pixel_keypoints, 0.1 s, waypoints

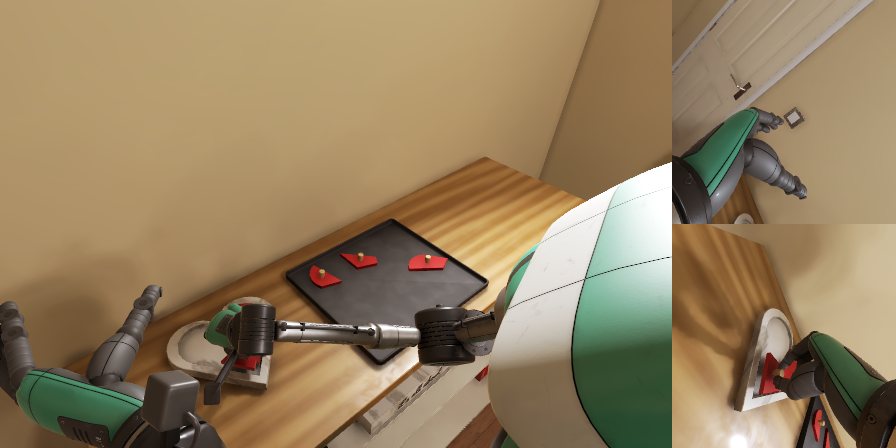R -178 237 828, 16 55 82, -86 -33 38, 2, tips 16 36 124, 16 60 125, 7 44 64, -10 42 57, -22 41 52. L -231 76 406, -29 -60 74, 95 -12 27, 96, tips 15 12 123, 21 -106 124, 4 -106 125, -13 -107 122, -28 -104 102. Base. Camera 748, 3 -80 -60

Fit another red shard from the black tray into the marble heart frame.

R382657504408694506402688503t500506498i501494498m500500500r500499501l500500500 L226808500 B500500500
